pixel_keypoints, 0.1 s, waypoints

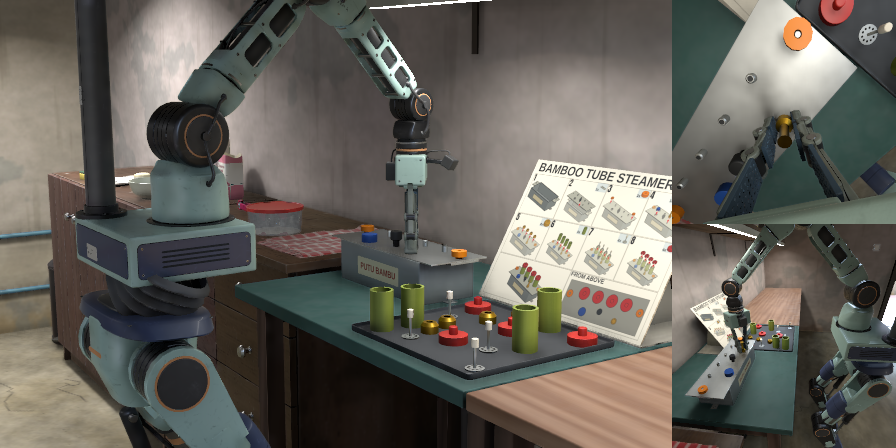R 154 37 2024, 1 99 17, -13 17 -98, 22. Base. Camera 1283, -1 -98 -17

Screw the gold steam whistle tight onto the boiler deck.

R574439500574522498572527502 B500500500
